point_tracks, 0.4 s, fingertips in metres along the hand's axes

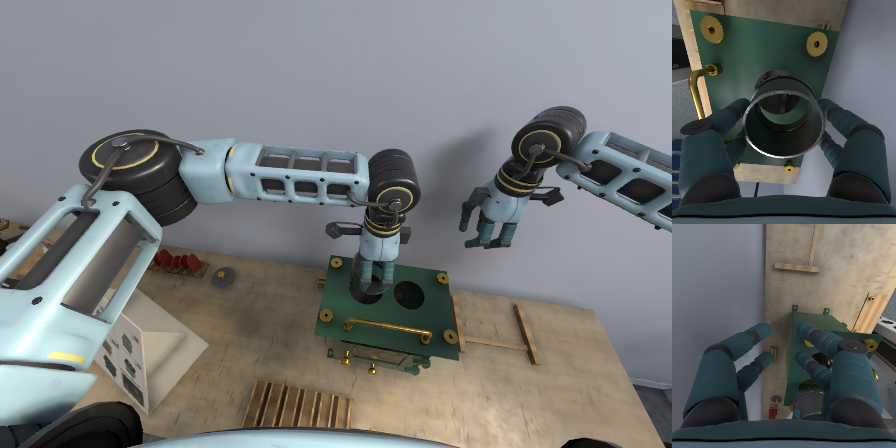R 291 22 501, 0 64 77, -6 77 -64, 26, tips 19 -21 131, 19 21 131, -19 21 131, -19 -21 131. L 74 86 490, 0 64 77, 6 -77 64, 68, tips 19 42 131, 19 -43 131, -19 -43 131, -19 42 131. Base. Camera 785, 0 -64 -77
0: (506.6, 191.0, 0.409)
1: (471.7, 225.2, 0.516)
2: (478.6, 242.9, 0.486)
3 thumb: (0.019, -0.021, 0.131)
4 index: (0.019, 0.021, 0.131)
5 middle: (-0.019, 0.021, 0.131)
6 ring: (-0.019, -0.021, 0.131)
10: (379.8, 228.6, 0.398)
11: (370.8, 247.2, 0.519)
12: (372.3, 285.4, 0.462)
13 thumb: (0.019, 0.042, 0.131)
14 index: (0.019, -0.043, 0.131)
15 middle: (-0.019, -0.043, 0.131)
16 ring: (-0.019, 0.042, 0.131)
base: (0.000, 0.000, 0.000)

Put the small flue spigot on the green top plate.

0: (506.6, 191.0, 0.409)
1: (471.7, 225.3, 0.516)
2: (478.7, 243.0, 0.486)
3 thumb: (0.019, -0.022, 0.131)
4 index: (0.019, 0.022, 0.131)
10: (387.3, 236.2, 0.399)
11: (371.4, 254.9, 0.516)
12: (370.1, 286.6, 0.470)
13 thumb: (0.019, 0.034, 0.131)
14 index: (0.019, -0.029, 0.130)
15 middle: (-0.019, -0.029, 0.130)
16 ring: (-0.019, 0.029, 0.130)
